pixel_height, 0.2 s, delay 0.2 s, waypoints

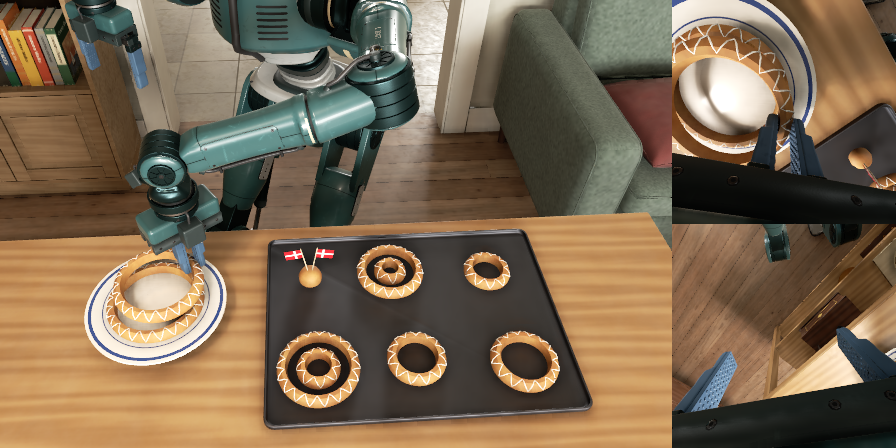R -394 563 924, 0 100 0, 86 0 -52, 110. L -227 700 592, 0 100 0, 78 0 63, 14. Base. Camera 802, 0 72 69, 100 0 0

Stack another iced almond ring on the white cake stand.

R116070240 L185267090498500499495 B500500500
